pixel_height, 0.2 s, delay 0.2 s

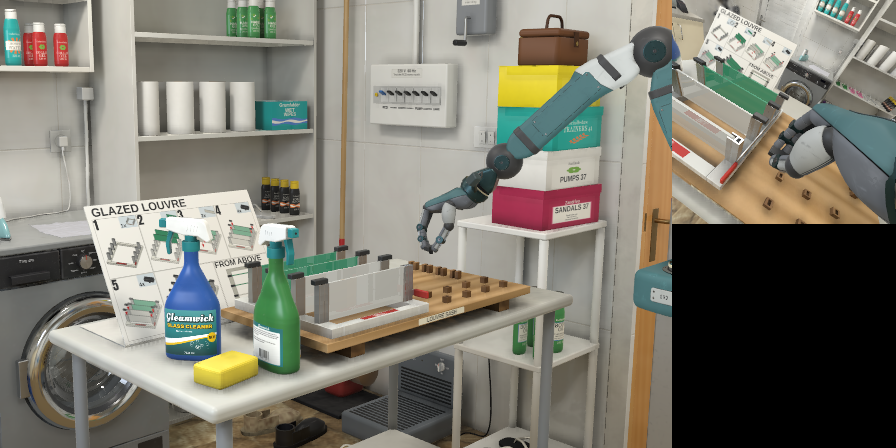R 206 345 1771, -26 94 -21, -74 -5 67, 9, tips 15 35 124, 21 59 125, 4 58 125. Base. Camera 520, 0 17 99, 100 -1 0

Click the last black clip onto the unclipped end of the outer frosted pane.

R430244175500500500491t502516494i499490496m501493497 B570500500
